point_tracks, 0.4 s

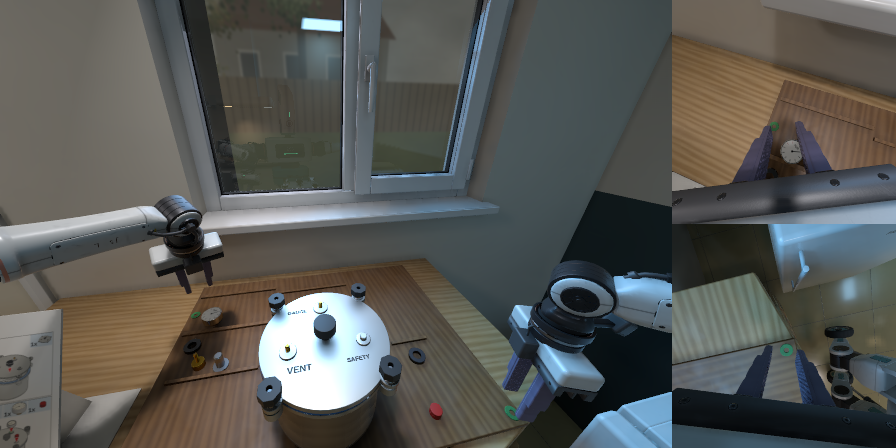R 339 324 416, 0 91 41, -18 40 -90, 38. L -365 159 596, -27 67 69, 79 -25 56, 38. Base. Camera 514, 0 -91 -41
0: (541.5, 353.9, 0.367)
1: (509.3, 381.2, 0.442)
2: (526.4, 415.8, 0.390)
10: (189.9, 257.2, 0.513)
11: (209.7, 278.7, 0.612)
12: (184.9, 287.5, 0.579)
base: (0.000, 0.000, 0.000)

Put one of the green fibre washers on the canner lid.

0: (541.2, 354.0, 0.367)
1: (509.0, 381.3, 0.442)
2: (526.2, 415.9, 0.390)
10: (201.8, 271.6, 0.561)
11: (202.9, 291.1, 0.647)
12: (184.5, 305.2, 0.597)
